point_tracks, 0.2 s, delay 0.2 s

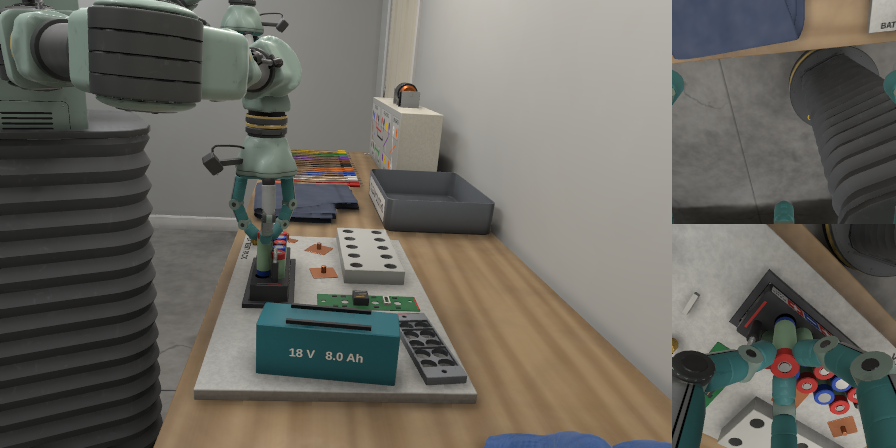R -109 13 789, -6 95 30, -23 -31 92, 15, tips 0 -15 145, 14 8 145, -13 8 146. L -214 -336 1172, -6 95 30, 47 30 -83, 142, tips 0 82 147, 71 -41 147, -71 -41 147. Base. Camera 379, 6 -95 -30
0: (265.1, 153.7, 0.752)
1: (264.8, 235.1, 0.772)
2: (262.4, 227.8, 0.805)
3: (0.000, -0.015, 0.145)
4: (0.014, 0.008, 0.145)
5: (-0.013, 0.008, 0.146)
10: (241.3, 19.0, 1.136)
11: (252.7, 77.6, 1.104)
12: (230.4, 73.6, 1.239)
13: (0.000, 0.082, 0.147)
14: (0.071, -0.041, 0.147)
15: (-0.071, -0.041, 0.147)
base: (0.000, 0.000, 0.000)

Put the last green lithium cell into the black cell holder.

0: (264.4, 161.9, 0.756)
1: (263.7, 241.0, 0.783)
2: (262.3, 236.7, 0.802)
3: (0.000, 0.000, 0.137)
4: (-0.007, -0.003, 0.132)
5: (0.007, -0.004, 0.133)
10: (241.2, 19.0, 1.136)
11: (252.7, 77.5, 1.104)
12: (230.3, 73.6, 1.239)
